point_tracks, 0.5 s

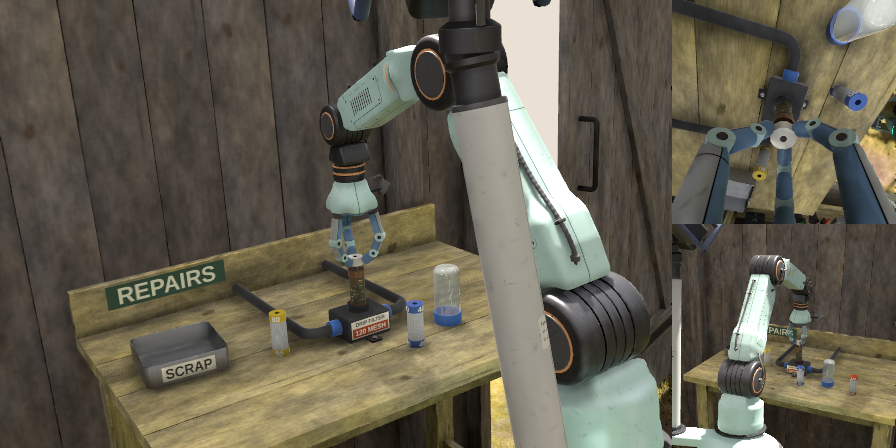R 36 61 1391, 8 96 28, 27 25 -93, 24, tips 0 -21 146, 17 10 146, -17 10 146. Base. Camera 1426, -7 -96 -28
0: (349.9, 193.5, 1.358)
1: (351.0, 252.1, 1.411)
2: (357.9, 258.9, 1.371)
3: (0.000, -0.021, 0.146)
4: (0.017, 0.010, 0.146)
5: (-0.017, 0.010, 0.146)
base: (0.000, 0.000, 0.000)

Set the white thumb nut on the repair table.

0: (347.2, 186.3, 1.298)
1: (354.7, 248.8, 1.344)
2: (350.0, 253.9, 1.319)
3: (0.000, -0.009, 0.141)
4: (0.003, 0.002, 0.139)
5: (-0.002, 0.001, 0.138)
